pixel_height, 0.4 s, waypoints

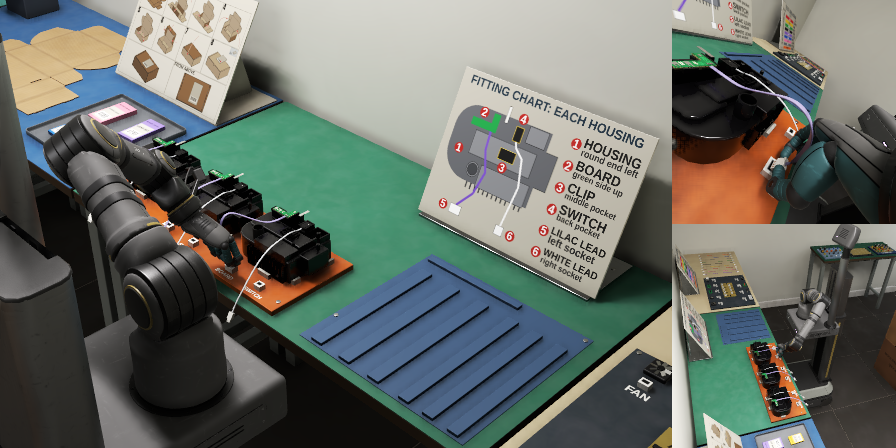R -206 1048 1479, 21 97 15, 72 -5 -70, 4, tips 15 27 90, 15 50 93, 5 37 57. Base. Camera 1079, -1 55 84, 100 1 0

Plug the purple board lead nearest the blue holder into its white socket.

R229262030500500500496t503523486i505477483m500500497 B500500500
